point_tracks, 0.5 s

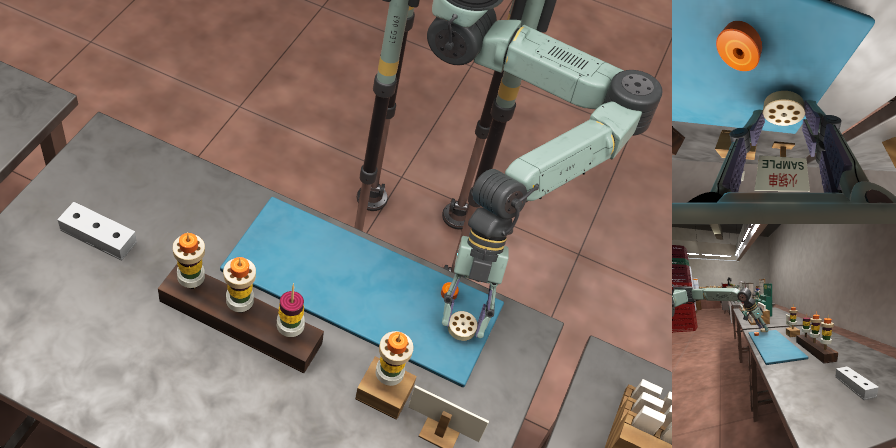R 231 171 1662, -19 90 39, 97 24 -9, 50. Base. Camera 1457, 8 -60 -80
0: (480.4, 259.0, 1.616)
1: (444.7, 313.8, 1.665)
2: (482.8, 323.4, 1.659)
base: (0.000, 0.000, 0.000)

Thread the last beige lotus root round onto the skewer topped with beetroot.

0: (446.1, 238.4, 1.551)
1: (408.4, 294.3, 1.602)
2: (446.6, 306.2, 1.593)
